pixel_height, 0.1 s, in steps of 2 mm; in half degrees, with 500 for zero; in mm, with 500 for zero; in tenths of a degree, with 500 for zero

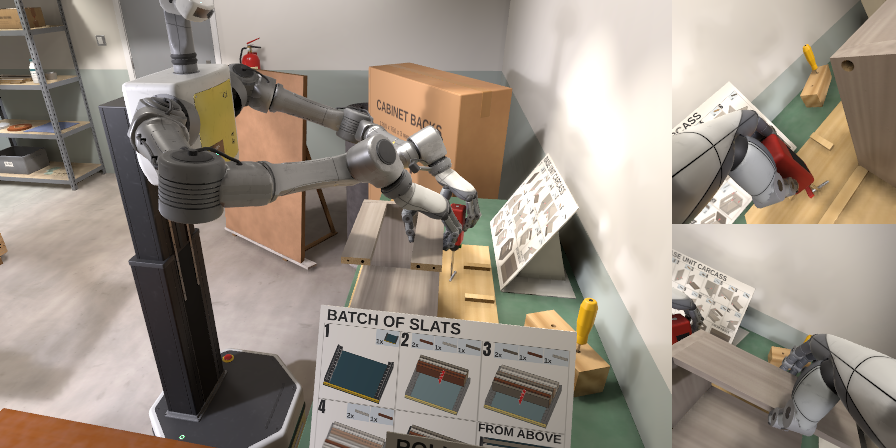R 184 496 904, 7 97 21, 97 -2 -22, 53, tips 13 17 134, 26 86 135, 7 87 135, -11 87 131. L 306 595 1153, -3 100 -4, -85 0 53, 35, tips 14 -25 134, 20 -77 135, 5 -76 135, -12 -64 130. Base. Camera 1509, -1 45 89, 100 3 0

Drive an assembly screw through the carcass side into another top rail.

R428235507500500500485t505554477i496466491m499482496r500491499 L455222458500500500485t500449476i501534487m501521491r500494502 B500500500
